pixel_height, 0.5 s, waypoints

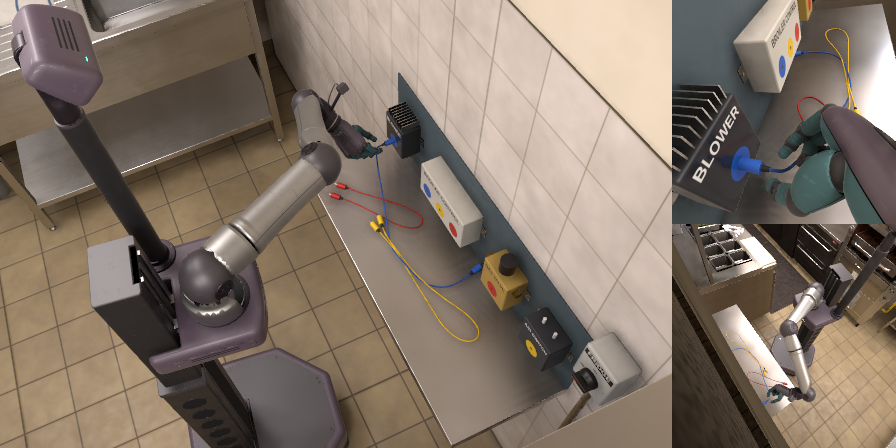R -7 1413 1184, 63 70 33, 37 10 -92, 14, tips 15 27 124, 15 67 125, 6 44 74, -10 40 65, -21 39 59. Base. Camera 1541, -7 84 54, 100 9 0

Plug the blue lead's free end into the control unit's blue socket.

R376163153498492499499t500499500i500499500m500500499r500500501l501500500 B500500500
